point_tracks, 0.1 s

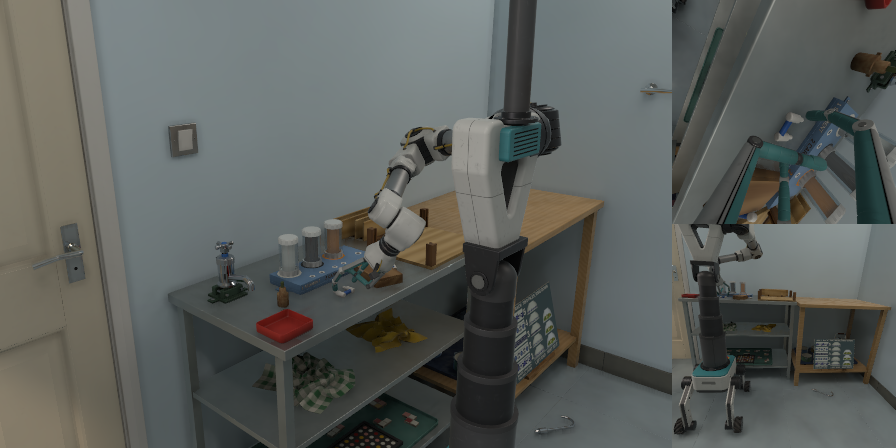R 40 185 1636, -46 61 65, -57 -76 30, 82, tips 0 53 154, 38 22 200, -38 22 199. Base. Camera 1506, -1 -95 -30
0: (371.0, 265.0, 1.558)
1: (360.2, 303.7, 1.620)
2: (338.9, 274.7, 1.651)
3: (0.000, 0.053, 0.154)
4: (0.038, 0.022, 0.200)
5: (-0.038, 0.022, 0.199)
base: (0.000, 0.000, 0.000)

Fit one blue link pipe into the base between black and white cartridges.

0: (371.5, 270.7, 1.562)
1: (360.5, 309.0, 1.625)
2: (339.2, 280.0, 1.655)
3: (0.000, 0.054, 0.154)
